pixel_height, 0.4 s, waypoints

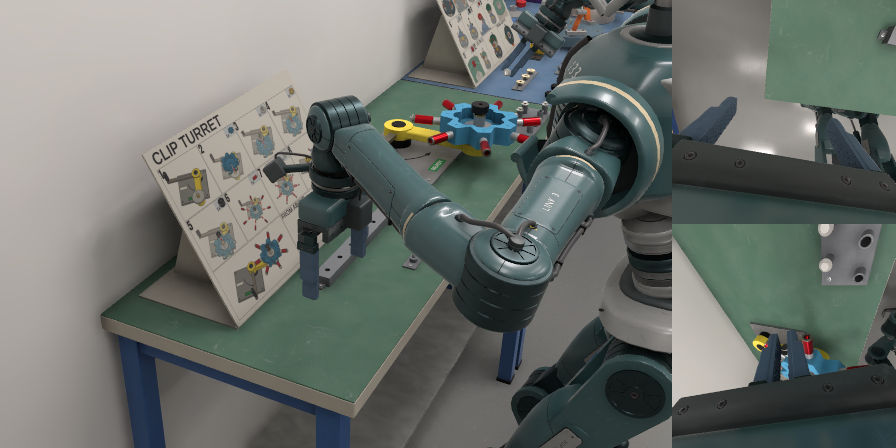R 394 646 1824, -57 82 -6, 77 50 -40, 10. L 4 618 957, -1 100 1, 53 0 85, 110. Base. Camera 798, 0 50 87, 100 -1 0

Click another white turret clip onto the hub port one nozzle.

R506092102501501499491 B500500500
